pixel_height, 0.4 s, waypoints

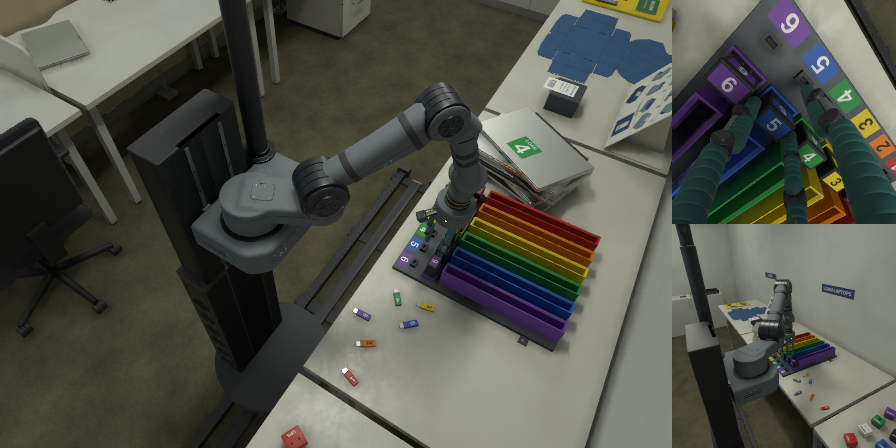R 297 1119 788, -5 100 4, -85 -6 53, 55. Base. Camera 1192, 0 79 61, 100 0 0

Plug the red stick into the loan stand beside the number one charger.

R439241079500500500512 B500500500
